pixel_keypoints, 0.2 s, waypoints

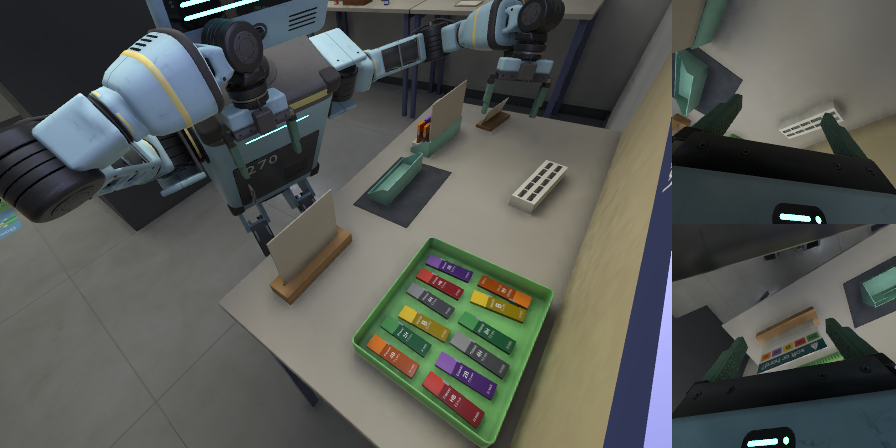R -131 -133 618, 13 68 72, 81 -49 32, 110. L 456 -299 801, -4 85 53, 98 15 -15, 110. Base. Camera 582, -13 -68 -72

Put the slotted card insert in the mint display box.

R415316500 L694265464704348459649336493 B500500500
